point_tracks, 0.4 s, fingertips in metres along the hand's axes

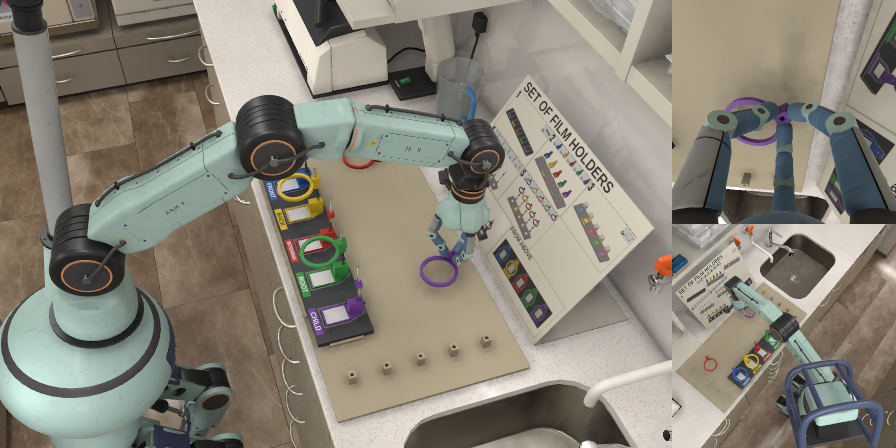R 225 53 1355, -4 72 70, 98 18 -12, 12, tips 0 -15 147, 11 6 146, -12 7 146. Base. Camera 1086, -1 -68 -74
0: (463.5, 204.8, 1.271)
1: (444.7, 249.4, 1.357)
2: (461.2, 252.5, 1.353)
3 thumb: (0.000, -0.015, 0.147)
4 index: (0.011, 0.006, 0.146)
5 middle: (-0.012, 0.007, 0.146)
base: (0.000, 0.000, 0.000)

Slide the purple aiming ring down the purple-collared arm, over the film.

0: (447.1, 179.2, 1.185)
1: (430.6, 228.4, 1.271)
2: (441.4, 231.5, 1.267)
3 thumb: (0.000, -0.007, 0.143)
4 index: (0.001, 0.001, 0.141)
5 middle: (-0.002, 0.001, 0.141)
